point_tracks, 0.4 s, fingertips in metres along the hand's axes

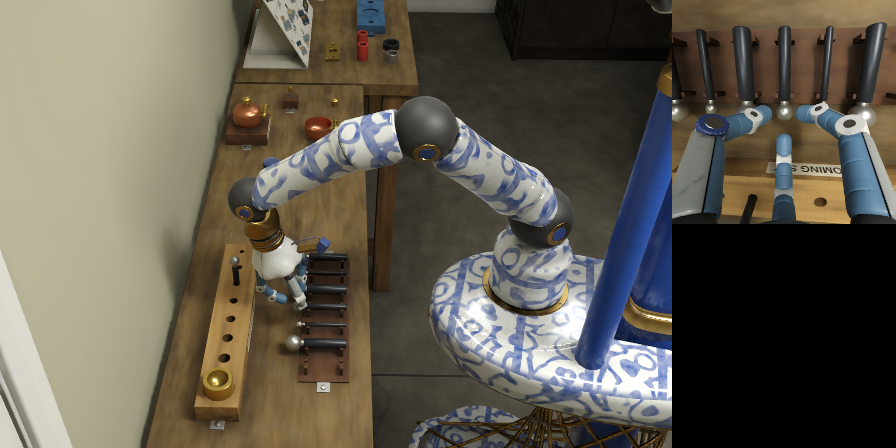R -80 135 1420, 26 71 66, -49 68 -54, 30, tips 0 -23 146, 20 11 147, -20 12 146. Base. Camera 1060, 1 -77 -63
0: (273.1, 251.3, 1.341)
1: (299.8, 284.8, 1.434)
2: (285.8, 304.3, 1.407)
3 thumb: (0.000, -0.023, 0.146)
4 index: (0.020, 0.011, 0.147)
5 middle: (-0.020, 0.012, 0.146)
base: (0.000, 0.000, 0.000)

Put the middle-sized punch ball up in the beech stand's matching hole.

0: (274.1, 254.9, 1.347)
1: (300.5, 288.1, 1.440)
2: (286.7, 307.5, 1.413)
3 thumb: (0.000, -0.022, 0.146)
